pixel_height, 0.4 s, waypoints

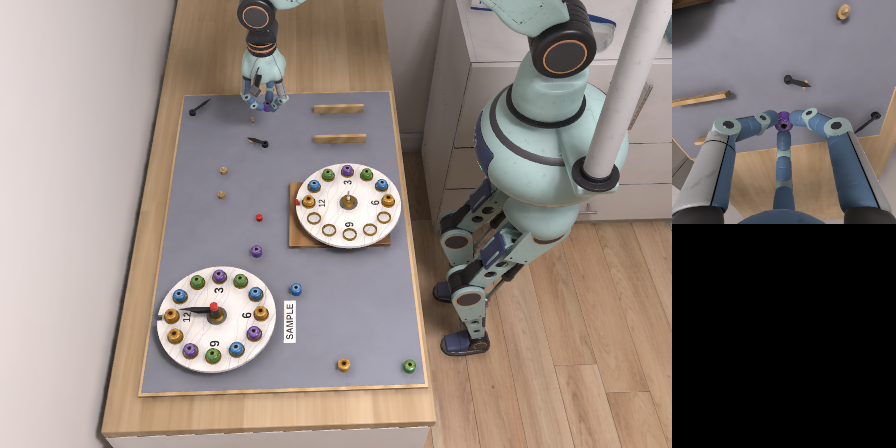R -148 1008 1074, -1 100 0, -79 -1 61, 17, tips 0 -16 146, 13 8 146, -16 9 146. Base. Camera 1126, 0 81 59, 100 0 0

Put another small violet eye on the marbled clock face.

R309137118500472499485t500506497i490494495m509495496 B500500500
